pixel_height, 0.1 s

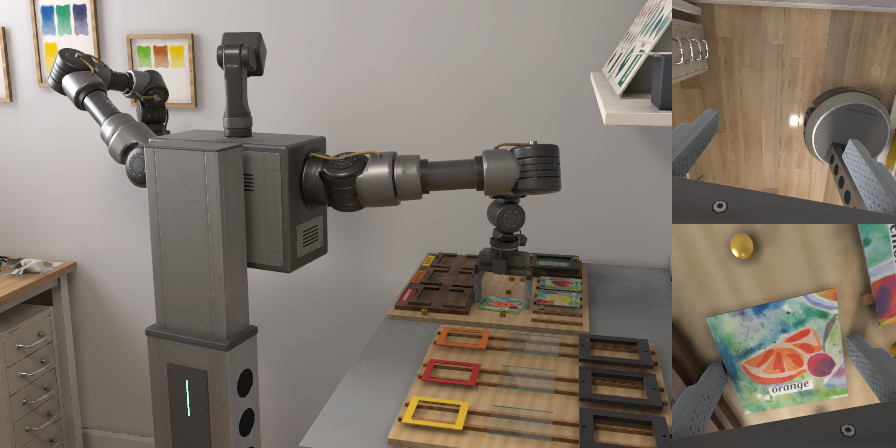R 388 626 1793, -1 100 -1, 90 0 -43, 106. L -528 419 2260, 0 100 0, 89 0 -45, 110. Base. Camera 650, 0 23 97, 100 1 0

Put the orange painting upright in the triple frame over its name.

R501300023500500500501 L155183231 B500500500
